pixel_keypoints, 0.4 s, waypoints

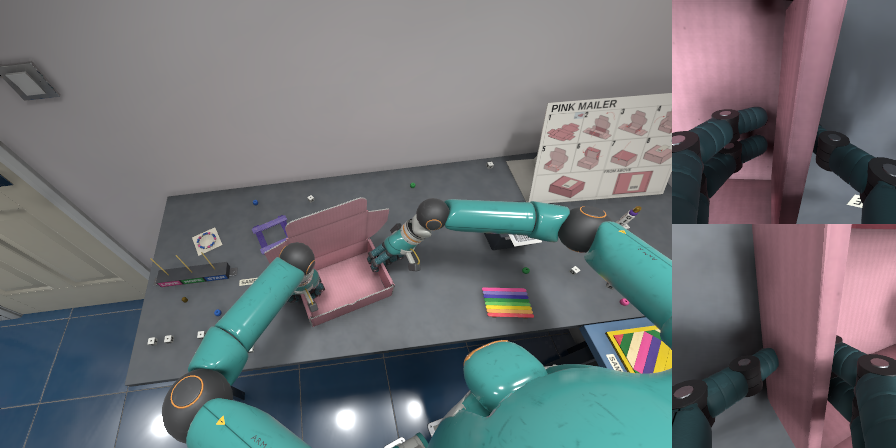R 118 111 901, -43 57 71, -84 5 -55, 5, tips 0 -12 143, 12 10 144, -12 11 144. L -88 191 876, -4 50 86, -92 33 -23, 24, tips 0 21 145, 12 -20 146, -12 -20 146. Base. Camera 848, -5 -56 -83

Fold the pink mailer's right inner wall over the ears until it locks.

R559526493543559500538560507t500520490i500488495m500483491 L465584512458613509477602512t500500500i500473505m500500500 B500500500
